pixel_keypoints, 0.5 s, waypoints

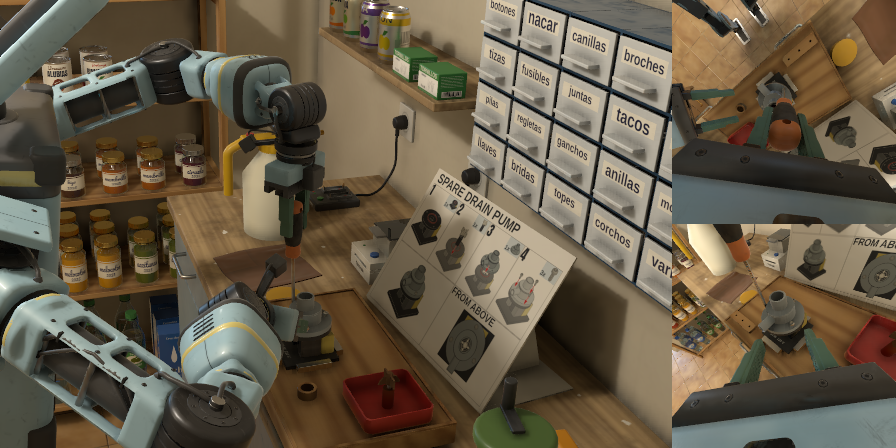R -85 157 1388, 28 16 95, 94 16 -30, 56. L -71 2 1455, -5 91 42, 52 -34 79, 32. Base. Camera 877, 3 -91 -42

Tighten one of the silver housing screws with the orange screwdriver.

R419638500 L460404502463503490452504513 B500500500
